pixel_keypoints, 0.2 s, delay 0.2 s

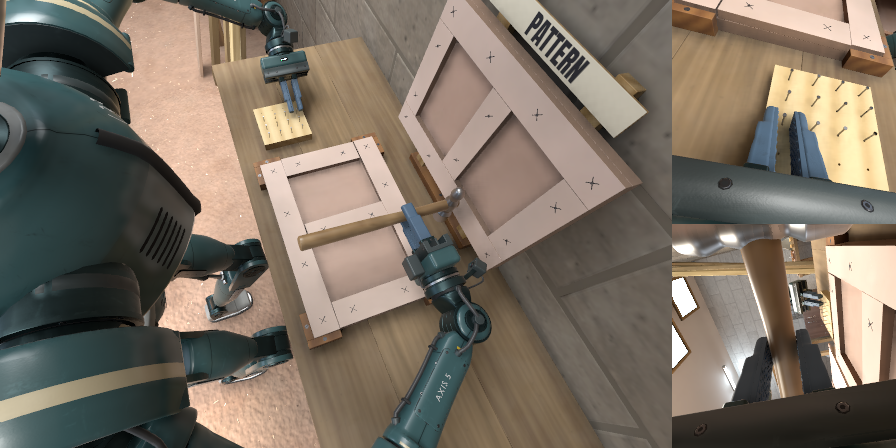R 130 -17 589, -36 -85 39, -4 43 90, 23. L -103 -297 812, 25 95 16, -94 28 -19, 13. Base. Camera 646, 5 -43 -90

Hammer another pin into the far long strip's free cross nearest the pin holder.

R600573499570480516567488481 L445251500454325501463322499 B500500500
